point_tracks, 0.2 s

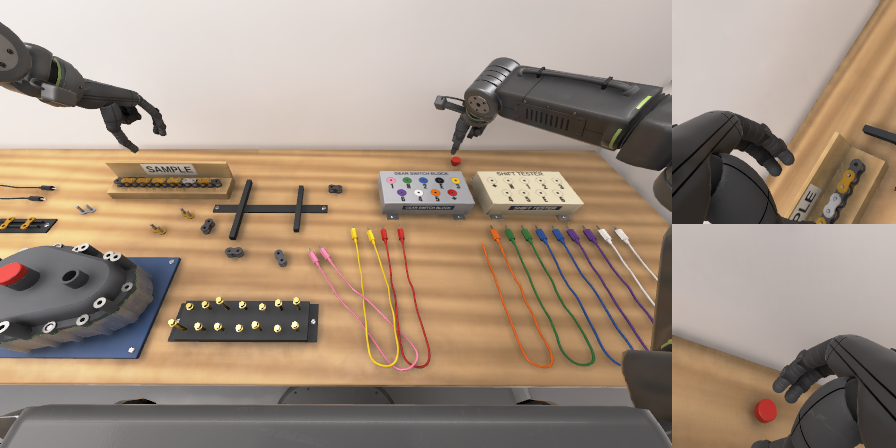R 303 -202 627, -1 60 80, 45 -71 54, 40, tips 13 13 105, 20 65 106, 5 66 106, -8 34 55, -18 33 50. L -360 -164 472, 1 60 80, -39 74 -55, 46, tips 13 -10 104, 20 -69 105, 5 -68 105, -8 -34 55, -18 -32 50. Base. Head 0 53. Camera 1349, 0 -60 -80
0: (477.2, 94.5, 0.532)
1: (453.0, 149.5, 0.611)
2: (457.4, 136.7, 0.643)
3: (0.013, 0.013, 0.105)
4: (0.020, 0.065, 0.106)
5: (0.005, 0.066, 0.106)
6: (-0.008, 0.034, 0.055)
7: (-0.018, 0.033, 0.050)
10: (96.0, 66.9, 0.376)
11: (130.1, 146.6, 0.454)
12: (158.5, 127.6, 0.490)
13: (0.013, -0.010, 0.104)
14: (0.020, -0.069, 0.105)
15: (0.005, -0.068, 0.105)
16: (-0.008, -0.034, 0.055)
17: (-0.018, -0.032, 0.050)
base: (0.000, 0.000, 0.000)
head: (0.002, 0.921)

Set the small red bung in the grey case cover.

0: (480.2, 104.7, 0.560)
1: (455.6, 155.4, 0.641)
2: (462.6, 143.8, 0.671)
7: (-0.018, 0.033, 0.049)
10: (96.0, 66.9, 0.376)
11: (130.0, 146.7, 0.454)
12: (158.5, 127.6, 0.490)
13: (0.012, -0.010, 0.104)
15: (0.005, -0.069, 0.105)
16: (-0.008, -0.033, 0.055)
